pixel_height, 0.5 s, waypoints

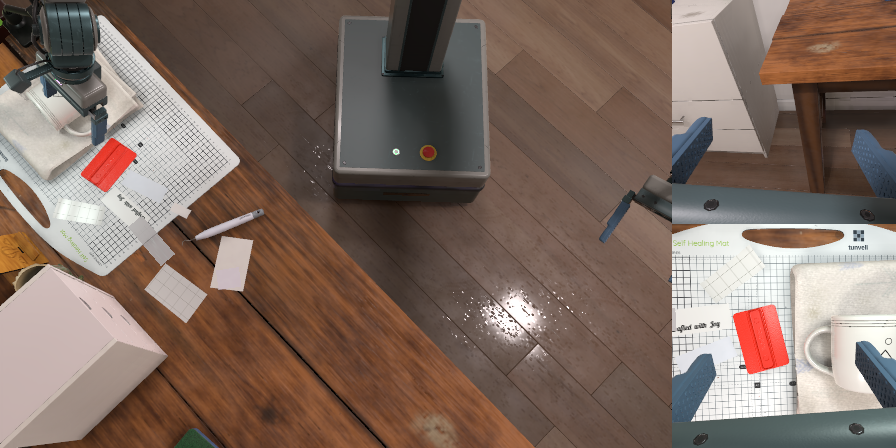R -450 983 481, -32 93 -18, -71 -11 69, 110. L 493 1008 238, -52 37 -77, -74 24 62, 110. Camera 1156, 0 96 28, 100 0 0

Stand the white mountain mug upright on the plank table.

R047087127531513477500 L639254148500500500500
